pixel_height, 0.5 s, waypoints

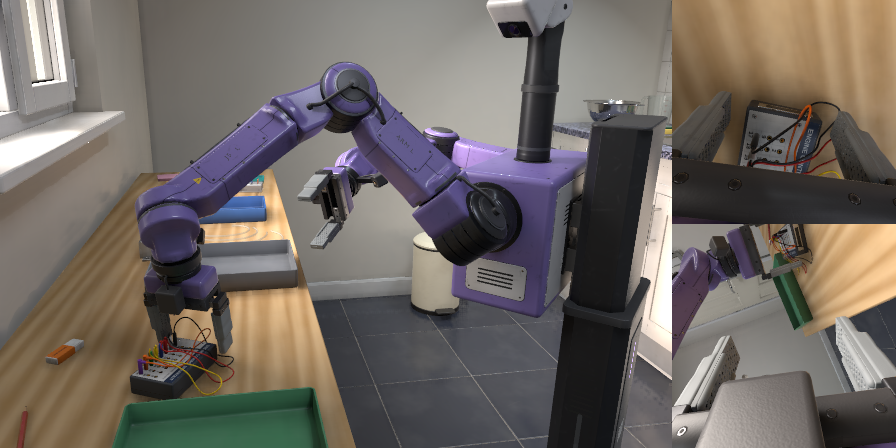R -41 298 1012, -41 31 -86, 20 95 25, 94. L -218 422 791, 6 98 20, 96 0 -27, 94. Camera 459, 0 29 96, 100 0 0

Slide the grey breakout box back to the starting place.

R313219161 L189288117500500500500
